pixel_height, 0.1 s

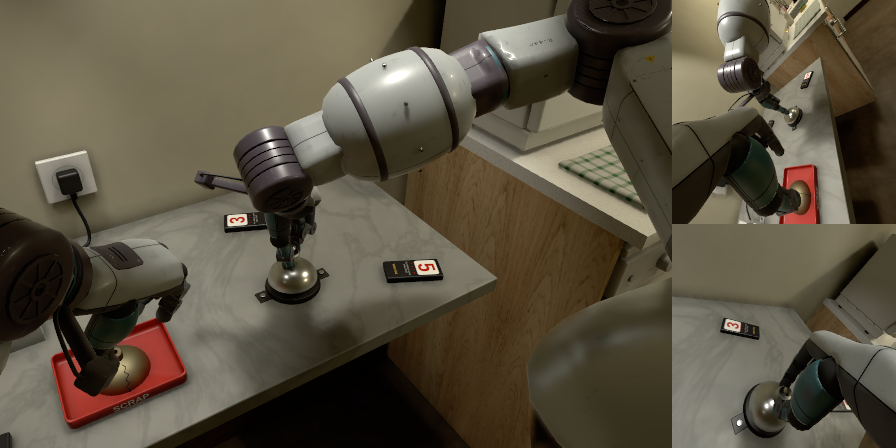R -61 565 711, -3 100 0, 31 0 95, 8, tips 20 37 153, 24 76 154, 9 56 79. L -207 453 421, -24 95 21, -51 6 -86, 38, tips 22 -18 153, 22 -99 155, 8 -54 93. Camera 640, 1 58 81, 100 -2 0

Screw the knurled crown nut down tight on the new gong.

R292250074499555498492t505524492i504478492m500499501 L138332187500500500499t500500500i500500500m500500500
